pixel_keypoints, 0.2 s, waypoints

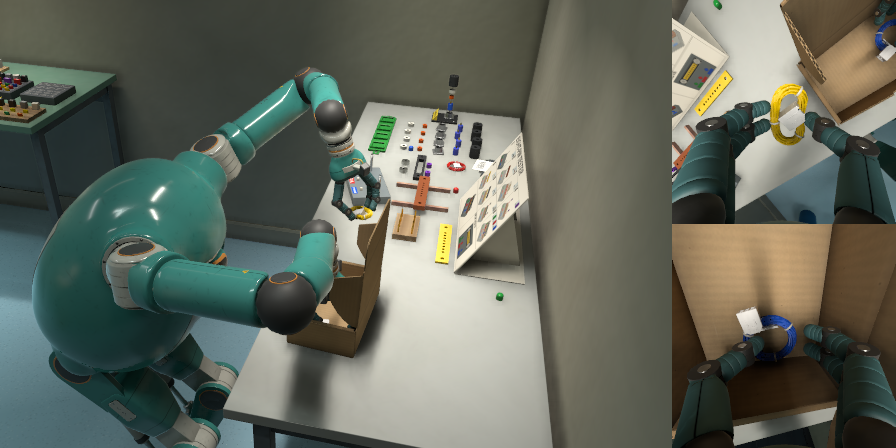R 0 226 1352, 15 85 50, 96 -1 -27, 43, tips 0 -31 145, 12 30 147, -12 30 147. L 60 -37 1453, 30 84 44, -82 47 -34, 36, tips 0 31 146, 12 -23 147, -12 -22 147. Base. Camera 943, 3 -85 -53

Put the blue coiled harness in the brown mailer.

R488577497482643498513644496t500496501i500500500m500501500 L509407500516482501533468499t500498500i500501500m500502500 B500500500
